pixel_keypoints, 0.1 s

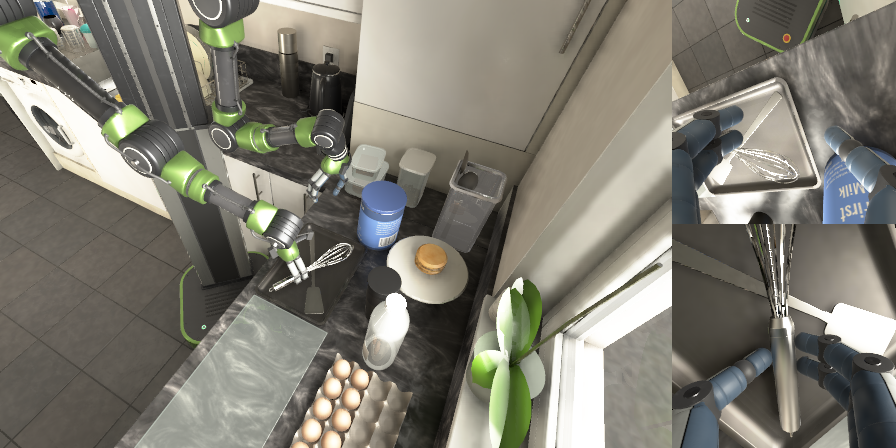R -114 145 999, 21 74 63, 52 47 -72, 19, tips 0 -19 145, 12 17 146, -12 17 146. L -33 -94 1050, -30 72 63, 76 -22 61, 70, tips 0 44 146, 12 -42 147, -12 -43 147. Camera 873, 4 -67 -75

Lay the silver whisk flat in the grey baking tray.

R447525493457563497463576490t500494500i500507500m500506500 L500405500500450503476457497t500501500i500500500m500500500
